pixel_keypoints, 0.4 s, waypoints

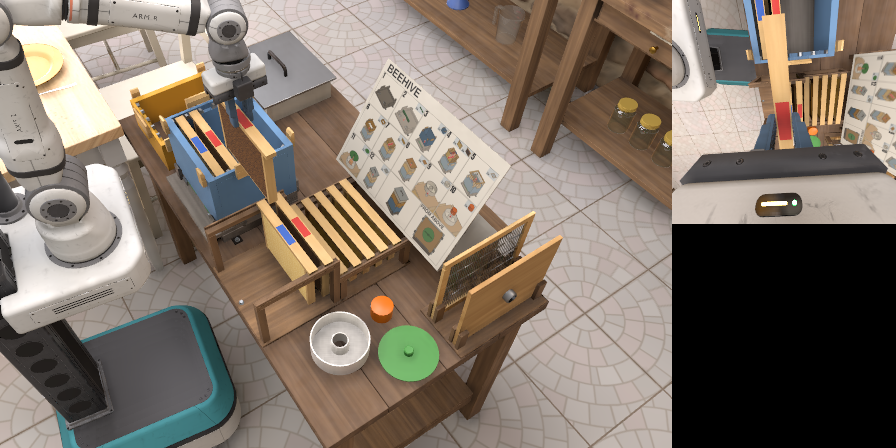R -188 -213 1229, 1 62 79, 84 -43 33, 22. Base. Camera 1288, 0 -61 -79

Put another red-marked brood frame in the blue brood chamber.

R372198584375274580387267576 B500500500
